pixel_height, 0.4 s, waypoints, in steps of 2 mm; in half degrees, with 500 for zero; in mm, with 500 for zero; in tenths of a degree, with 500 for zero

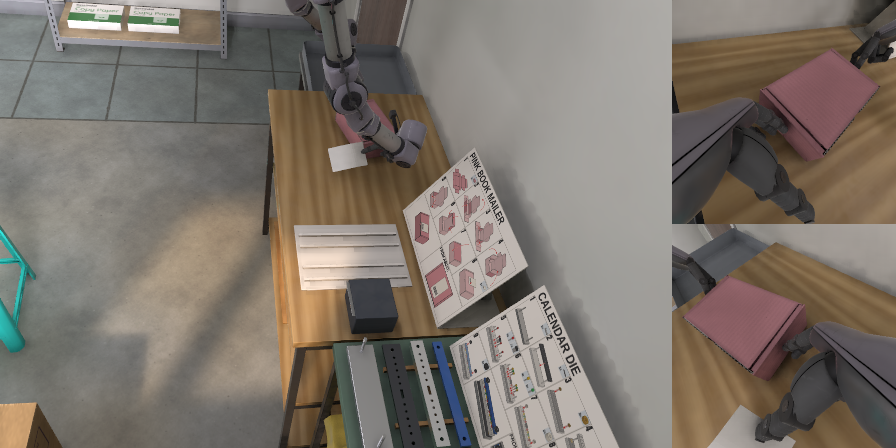R 288 1168 1400, -69 69 20, 63 44 64, 96, tips 15 -8 124, 26 107 124, 5 106 125, -11 40 66, -27 38 59. L 187 1168 1682, -42 69 -59, -89 -45 11, 96, tips 15 12 123, 25 -96 126, 5 -106 125, -16 -107 122, -40 -101 104. Base. Camera 2039, 10 73 67, 99 -14 0

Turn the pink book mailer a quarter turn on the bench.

R373150434501498500500t501500500i501506497m500499500r500500499l500500500 L343096434499501499500i501492499m500500499r500500500l499499500 B500500500
